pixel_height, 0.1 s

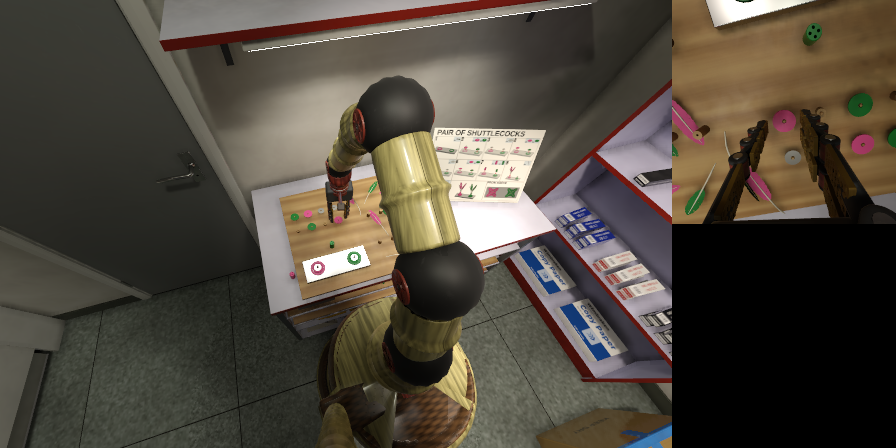R 12 840 556, 0 100 0, -99 0 -11, 43. Camera 902, 0 85 52, 100 0 0

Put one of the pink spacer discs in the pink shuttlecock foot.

R337215054500500500500
